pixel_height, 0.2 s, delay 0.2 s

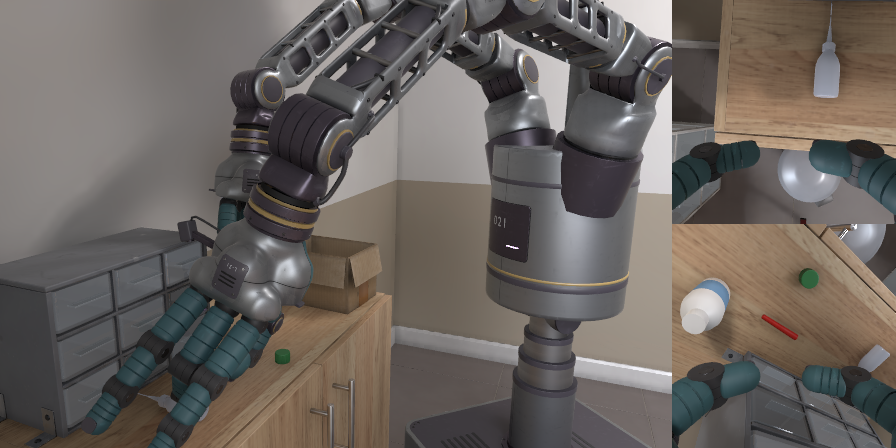R -174 303 914, -10 98 -17, 23 -15 -96, 40, tips 0 -39 213, 37 163 208, 0 30 210, -37 163 207. L -158 347 616, -38 92 6, 35 8 93, 46, tips 0 39 208, 37 -164 206, 0 -36 211, -37 -164 206. Camera 442, 0 21 98, 100 0 0

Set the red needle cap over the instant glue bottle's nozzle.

R237321065508488514498t500503495i500503498m500504501r500500499 L212385095500500500501t500499501i500500500m500500500r500500500
